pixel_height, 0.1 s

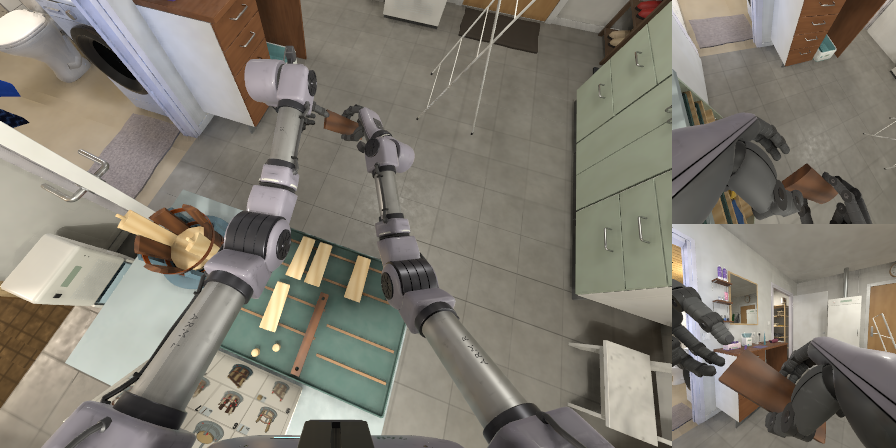R 31 585 553, -64 66 40, 11 -44 89, 43, tips 15 17 124, 23 75 125, 5 75 125, -12 43 56, -28 40 51. L -52 526 533, 76 62 20, 64 -65 -41, 50, tips 15 -15 124, 23 -80 125, 5 -80 125, -11 -40 66, -27 -38 60. Base. Head 0 69. Camera 856, 0 93 36, 100 0 0

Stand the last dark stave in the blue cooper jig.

R345125271501501500485t501515498i500493499m500494499r500500500l500500500 L318116327500500500501t500500500i500500500r500500499l500500500 B500500500
